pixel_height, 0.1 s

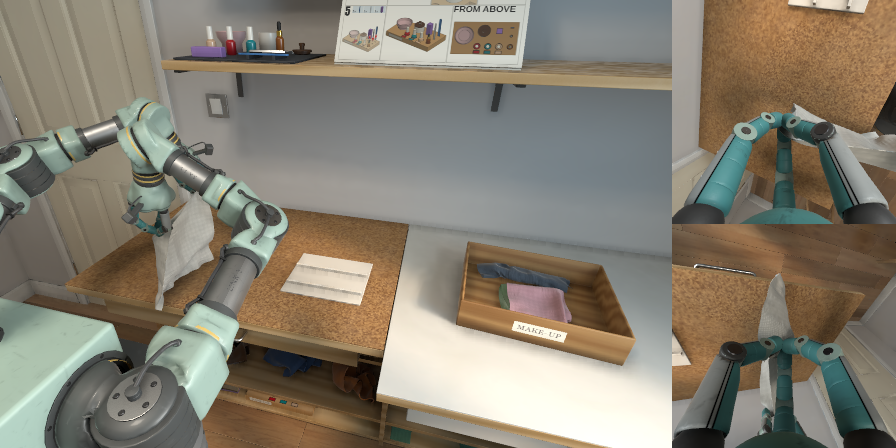R -422 431 766, -22 95 24, -79 -32 53, 0, tips 0 -10 145, 5 3 143, -6 5 144. L -372 416 964, 31 91 26, 47 9 -88, 0, tips 0 4 147, 5 -5 149, -8 -4 148. Base. Camera 666, 0 47 88, 100 -1 0

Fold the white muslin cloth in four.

R165235220498500501500t500508496i493496496m509494495 L210195236499500501507t500487493i482513487m518510488 B500500500
